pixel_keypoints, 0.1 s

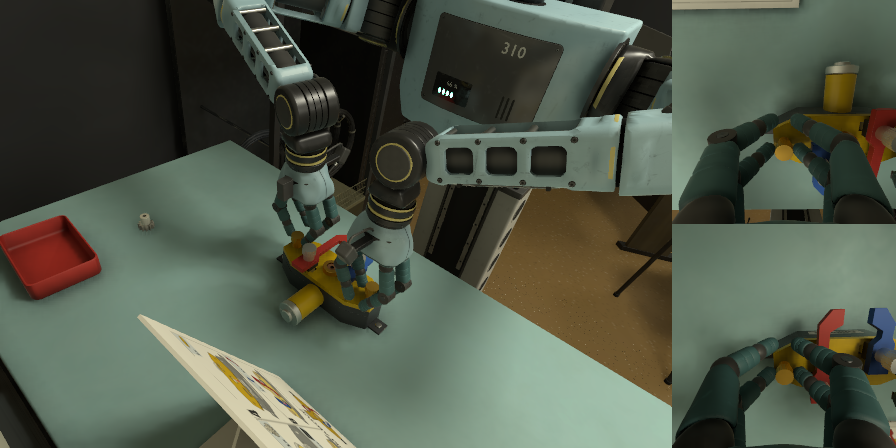R -50 8 702, -5 74 67, 74 48 -47, 12, tips 19 -13 131, 19 15 131, -19 18 131, -19 -17 131. L 43 98 608, -18 81 56, -74 -48 47, 11, tips 19 14 131, 19 -13 131, -19 -17 131, -19 18 132. Base. Camera 524, 12 -78 -62

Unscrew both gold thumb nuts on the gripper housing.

R469417501463501498474512503t500504498i500494497m500491498r500508497 L548501499523595496535606504t500495498i500510496m500514496r500486496 B500500500
